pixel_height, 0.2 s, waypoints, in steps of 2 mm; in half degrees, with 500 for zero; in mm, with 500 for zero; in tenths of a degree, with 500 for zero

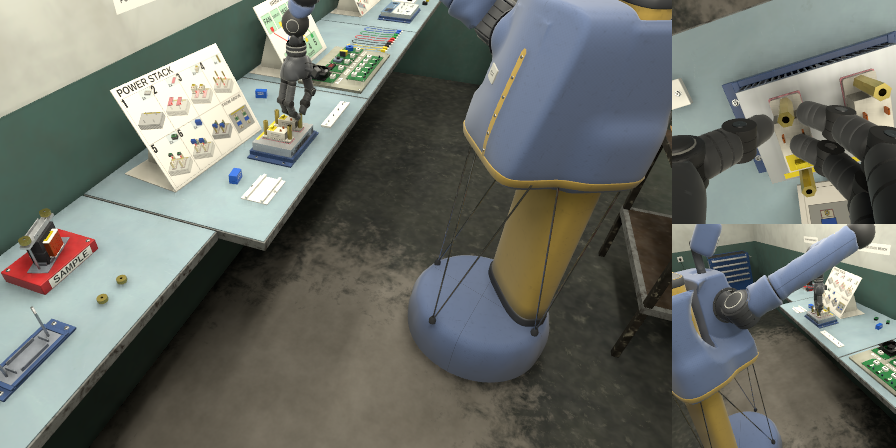R -102 650 1357, 0 100 0, -64 0 -77, 15, tips 0 -20 176, 15 20 178, -15 16 177. Base. Camera 1579, 2 63 77, 100 -3 0

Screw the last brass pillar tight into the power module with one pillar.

R297110465500449500501t500500500i500500501m500502501
